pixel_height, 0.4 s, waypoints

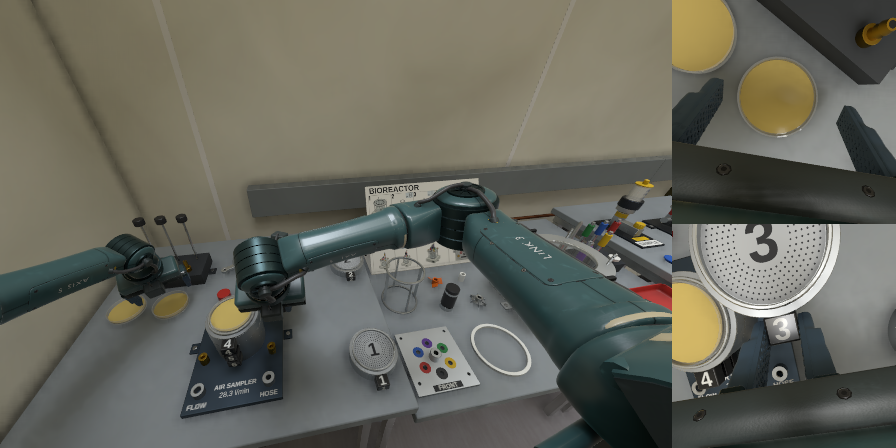R -116 424 327, -7 92 39, 99 0 16, 25. L -444 506 438, -23 91 34, 82 0 57, 100. Base. Camera 571, 0 56 83, 100 0 0

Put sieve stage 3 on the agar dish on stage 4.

R275305153500498500490 L161291060501499500500 B500500500
